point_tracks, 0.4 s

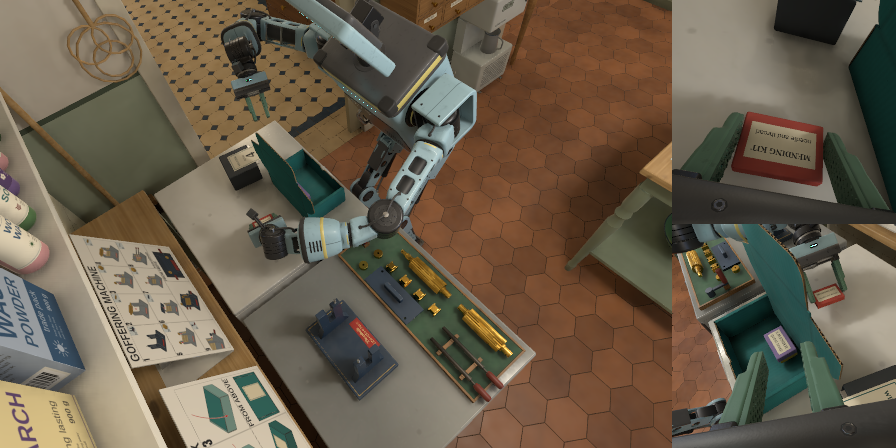R -237 -342 1225, 31 95 7, -95 32 -8, 30. L -235 -6 1257, -32 -29 90, 88 -44 17, 69. Base. Camera 1108, -9 -51 -85
0: (247.5, 77.5, 1.217)
1: (267.6, 112.1, 1.227)
2: (252.4, 116.8, 1.223)
10: (268.5, 232.8, 1.149)
11: (274.7, 215.1, 1.264)
12: (249.7, 227.3, 1.249)
base: (0.000, 0.000, 0.000)

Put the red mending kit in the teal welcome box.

0: (247.7, 77.5, 1.216)
1: (267.7, 112.2, 1.226)
2: (252.6, 116.9, 1.223)
10: (294.8, 233.1, 1.087)
11: (294.4, 219.7, 1.207)
12: (273.4, 236.3, 1.188)
